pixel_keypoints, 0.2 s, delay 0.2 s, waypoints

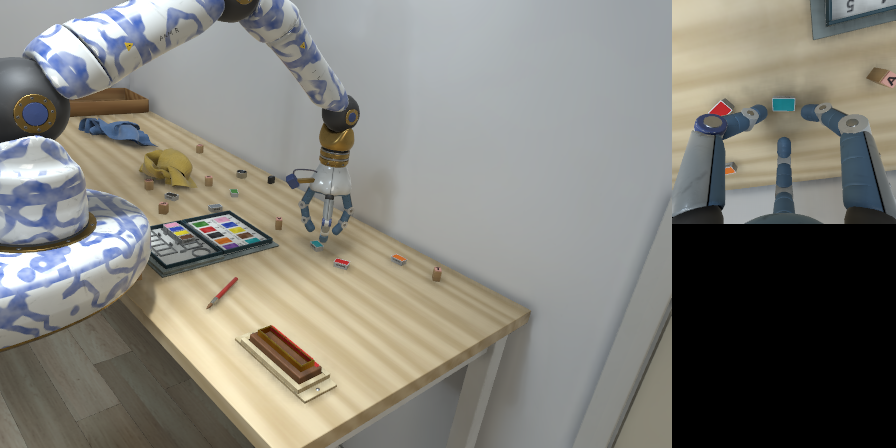R -26 13 1157, -14 91 39, -2 -39 92, 45, tips 0 -30 147, 27 15 147, -26 15 146. Base. Camera 517, 12 -91 -40

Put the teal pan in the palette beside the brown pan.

R495431501487518504487501499t500500500i499500500m500500500 B500500500
